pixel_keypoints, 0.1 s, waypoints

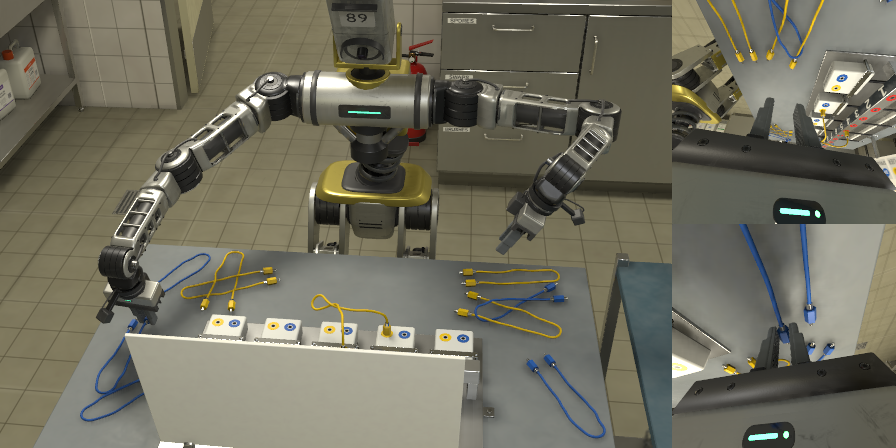R -409 203 1845, 11 61 78, -96 -12 23, 15. L 346 38 1745, -42 64 64, -32 56 -76, 28. Base. Camera 1240, -4 -82 -57

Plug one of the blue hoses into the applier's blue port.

R295578496315625497307623495 L700469500 B499500500
